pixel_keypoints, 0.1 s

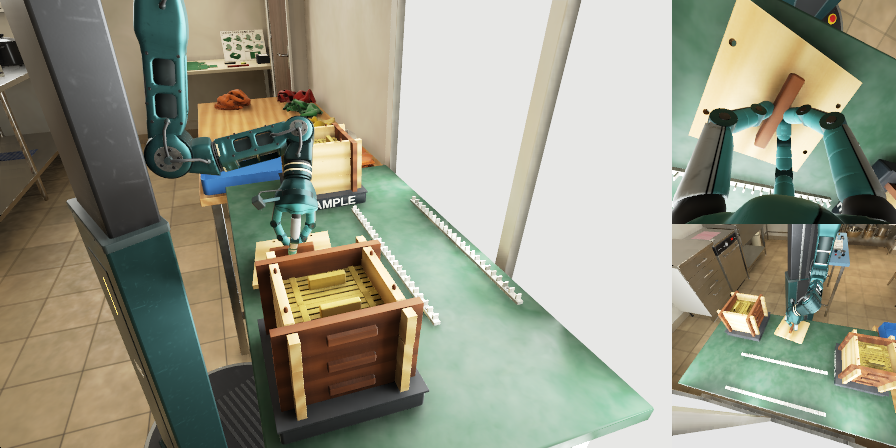R -99 46 909, -13 88 45, -13 -47 87, 9, tips 0 -22 153, 7 4 149, -7 4 149. Base. Camera 562, -2 -86 -50

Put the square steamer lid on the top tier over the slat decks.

R462448472468527479469520471t500529483i489493492m511493492 B500500500
